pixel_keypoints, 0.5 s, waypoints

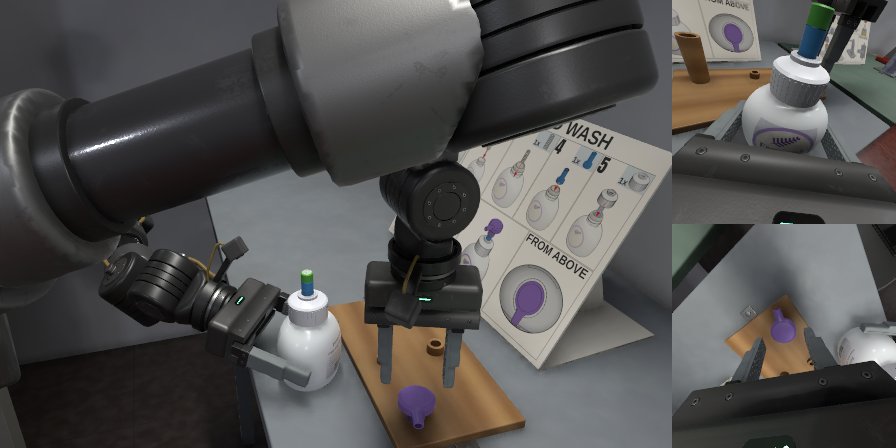R 86 156 641, 1 90 44, -99 -4 10, 54. L -26 153 742, 92 35 -15, -30 42 -85, 95. Base. Camera 500, -1 -90 -44

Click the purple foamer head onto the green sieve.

R584624529613764527545758527 L391629500463723508490650493 B500500500
